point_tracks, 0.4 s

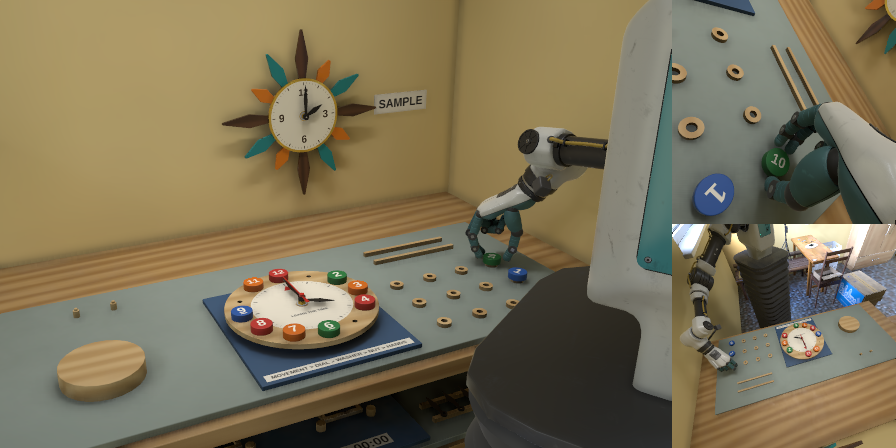R 299 54 1360, 0 93 36, -91 -15 38, 35, tips 15 22 124, 24 72 125, 6 72 126, -10 40 66, -21 40 59. Base. Camera 590, 0 -93 -37
0: (498.0, 191.3, 1.317)
1: (507.4, 253.6, 1.350)
2: (478.3, 248.9, 1.371)
3: (0.015, 0.022, 0.124)
4: (0.024, 0.072, 0.125)
5: (0.006, 0.072, 0.126)
6: (-0.010, 0.040, 0.066)
7: (-0.021, 0.040, 0.059)
base: (0.000, 0.000, 0.000)

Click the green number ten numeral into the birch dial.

0: (496.8, 194.4, 1.320)
1: (500.6, 255.4, 1.358)
2: (483.3, 252.6, 1.371)
3: (0.016, 0.035, 0.122)
4: (0.023, 0.067, 0.124)
5: (0.006, 0.065, 0.124)
6: (-0.010, 0.040, 0.063)
7: (-0.021, 0.040, 0.056)
